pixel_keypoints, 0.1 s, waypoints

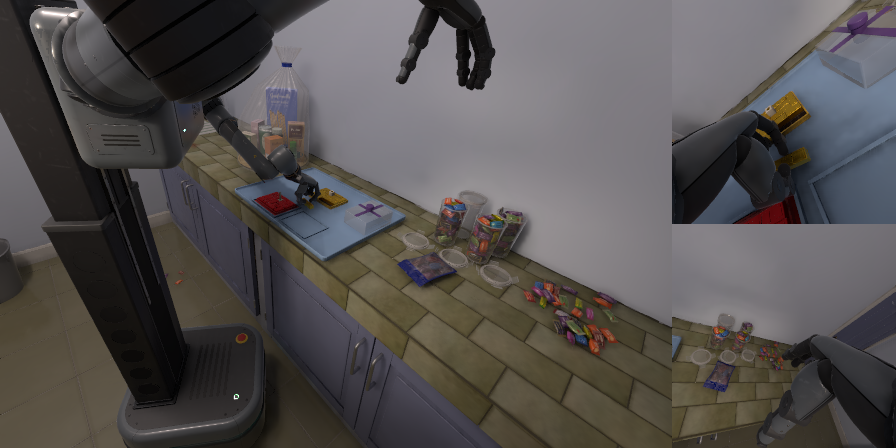R 165 -241 496, -7 84 54, 98 -4 19, 96, tips 17 -11 123, 29 104 124, 6 105 125, -18 105 121. L -110 -83 1159, -9 83 55, -69 34 -64, 4, tips 17 -31 107, 25 -58 109, 6 -44 67, -13 -41 59. Base. Camera 1345, 8 -84 -54

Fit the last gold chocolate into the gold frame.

R621145501566276499631282500t500500501i500500500m500499500r500500500 L474418496471463499474461493t501494498i500506497m500500500r500500500 B500500501
